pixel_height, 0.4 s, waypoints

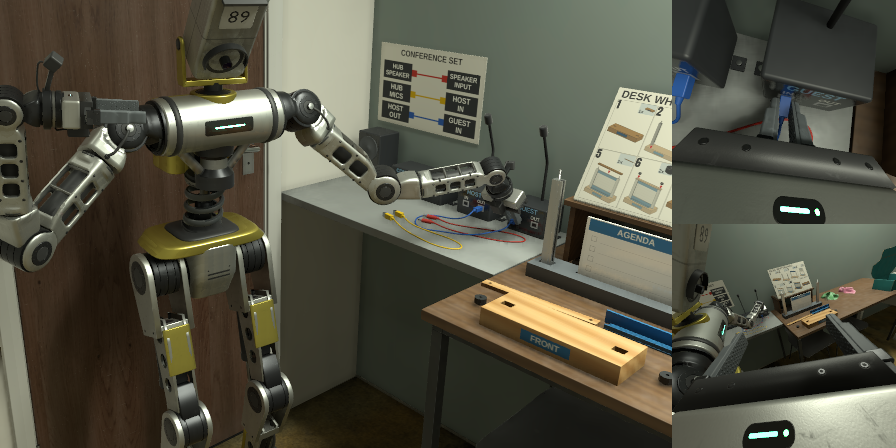R -345 283 1283, 94 7 33, 34 -4 -94, 110. L 520 692 1928, 46 77 44, 69 0 -72, 14. Base. Camera 737, 1 35 94, 100 -3 0

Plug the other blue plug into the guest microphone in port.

R134111454 L512217045500500500512 B500500500
